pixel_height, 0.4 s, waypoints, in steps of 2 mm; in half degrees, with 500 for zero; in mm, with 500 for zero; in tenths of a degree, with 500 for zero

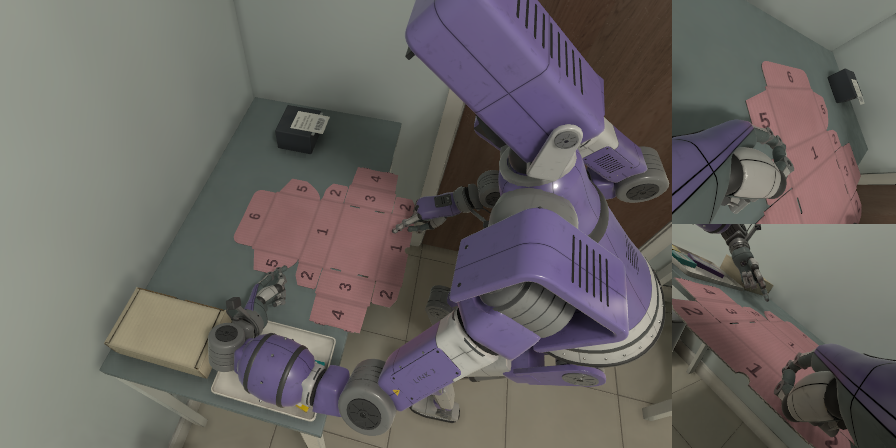R 211 928 610, -29 96 1, -96 -29 1, 0, tips 33 78 95, 29 110 122, 5 40 64, -10 38 59. L -98 867 426, 86 16 48, 48 -56 -67, 0, tips 32 -78 95, 29 -110 121, 6 -40 64, -10 -37 58. Base. Camera 1670, 0 83 56, 100 1 0

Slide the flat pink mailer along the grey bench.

R419232370499499500500t500500501i500500500m500500500r500500501 L290282401504500488500t500500499m500500500r500500500 B500500500
